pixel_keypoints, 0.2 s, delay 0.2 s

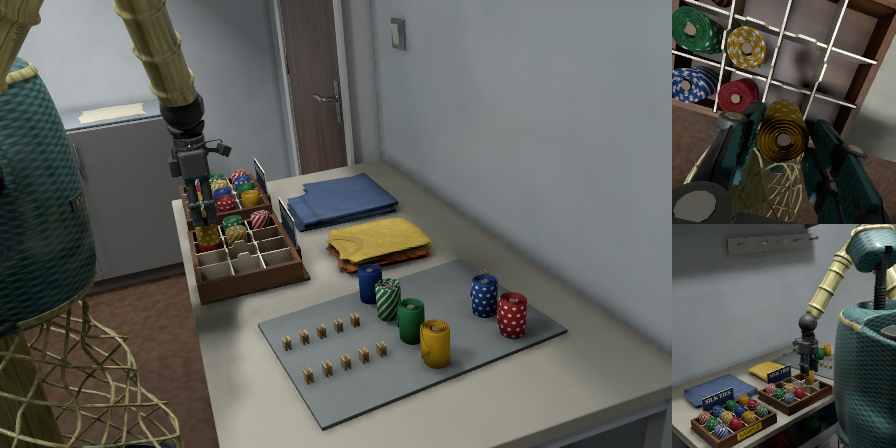R -287 -25 1268, 9 91 41, 29 37 -88, 48. Base. Camera 630, -9 -91 -41

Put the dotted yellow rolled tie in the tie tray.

R361433515370501511372517517 B500500500
